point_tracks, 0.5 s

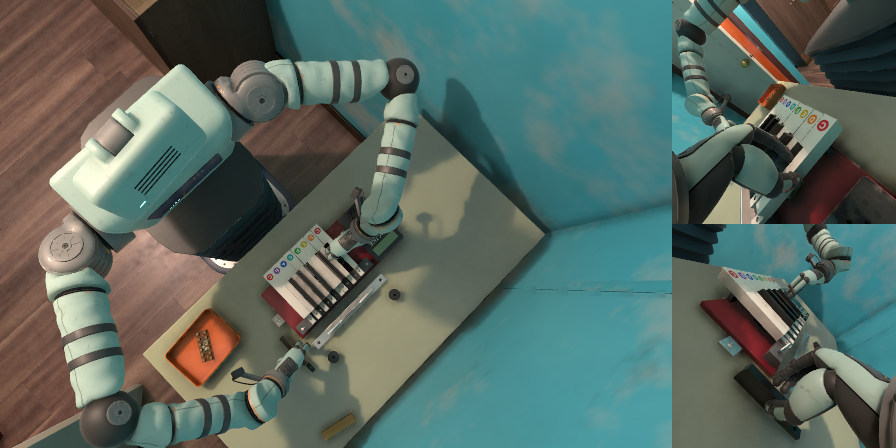R -101 319 1143, 2 9 100, 72 -70 5, 18, tips 13 24 105, 20 54 106, 5 55 105. L 5 62 1156, -8 20 98, 75 -63 19, 8, tips 13 -29 104, 20 -50 105, 6 -49 105. Base. Camera 1208, 1 -13 -99
0: (288.0, 362.0, 1.024)
1: (288.5, 357.3, 1.142)
2: (299.5, 346.5, 1.144)
3: (0.013, 0.024, 0.105)
4: (0.020, 0.054, 0.106)
5: (0.005, 0.055, 0.105)
10: (341.4, 239.6, 1.039)
11: (341.2, 244.1, 1.159)
12: (332.8, 251.3, 1.153)
13: (0.013, -0.029, 0.104)
14: (0.020, -0.050, 0.105)
15: (0.006, -0.049, 0.105)
base: (0.000, 0.000, 0.000)

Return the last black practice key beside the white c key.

0: (288.1, 362.0, 1.024)
1: (291.1, 354.7, 1.143)
2: (296.9, 349.0, 1.144)
3: (0.013, 0.030, 0.105)
4: (0.020, 0.043, 0.105)
5: (0.005, 0.046, 0.105)
10: (341.5, 239.6, 1.039)
11: (342.0, 243.4, 1.159)
12: (332.2, 251.8, 1.153)
13: (0.013, -0.027, 0.104)
14: (0.020, -0.053, 0.105)
15: (0.006, -0.052, 0.106)
